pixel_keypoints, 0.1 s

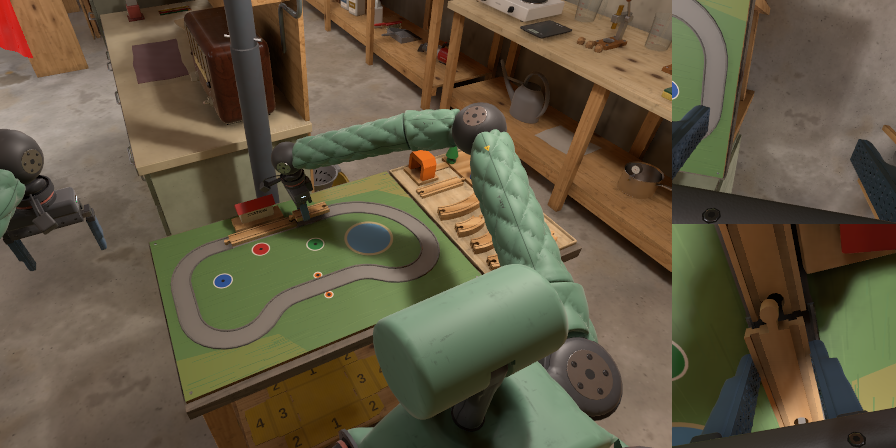R -100 -37 1392, 15 68 72, -42 -62 67, 39. L -495 52 843, 2 73 68, -91 30 -30, 110. Base. Camera 965, -2 -73 -68

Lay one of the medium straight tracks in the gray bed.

R458438500470488504464475497 L202466500193558500269524500 B500500500
